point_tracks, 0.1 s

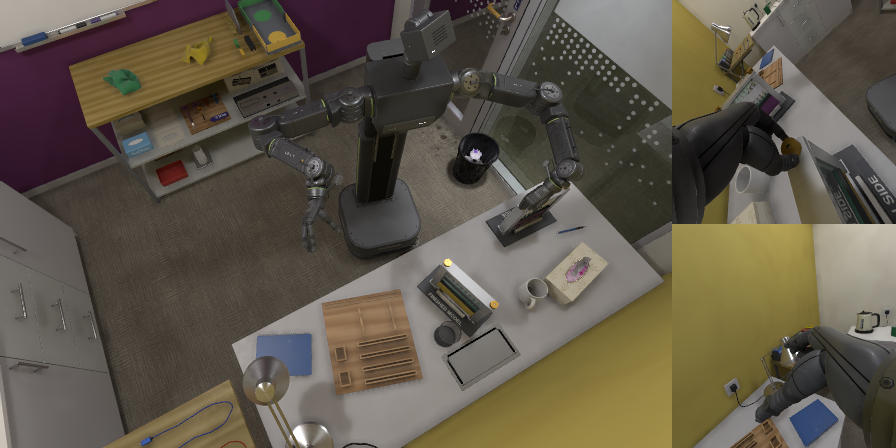R -29 44 1083, 47 87 16, -72 48 -51, 81, tips 13 -10 103, 18 89 104, 3 90 105, -11 90 102, -24 88 86. L 714 -70 1464, 1 43 90, 85 -48 21, 11, tips 13 -23 104, 13 -56 105, 6 -38 53, -8 -36 47, -18 -35 43. Base. Camera 2291, -2 -43 -90
0: (304.3, 201.0, 1.065)
1: (337.6, 229.9, 1.109)
2: (311.3, 247.8, 1.058)
3: (0.013, -0.010, 0.103)
4: (0.018, 0.089, 0.104)
5: (0.003, 0.090, 0.105)
6: (-0.011, 0.090, 0.102)
7: (-0.024, 0.088, 0.086)
10: (538.2, 188.3, 1.356)
11: (526.7, 202.6, 1.467)
12: (520.6, 206.4, 1.461)
13: (0.013, -0.023, 0.104)
14: (0.013, -0.056, 0.105)
15: (0.006, -0.038, 0.053)
16: (-0.008, -0.036, 0.047)
17: (-0.018, -0.035, 0.043)
base: (0.000, 0.000, 0.000)

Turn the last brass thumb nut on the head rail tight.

0: (304.3, 200.9, 1.065)
1: (337.6, 229.8, 1.109)
2: (311.3, 247.7, 1.058)
10: (538.4, 188.1, 1.356)
11: (526.7, 202.2, 1.468)
12: (520.8, 206.5, 1.460)
13: (0.013, -0.022, 0.104)
14: (0.013, -0.057, 0.105)
16: (-0.009, -0.034, 0.047)
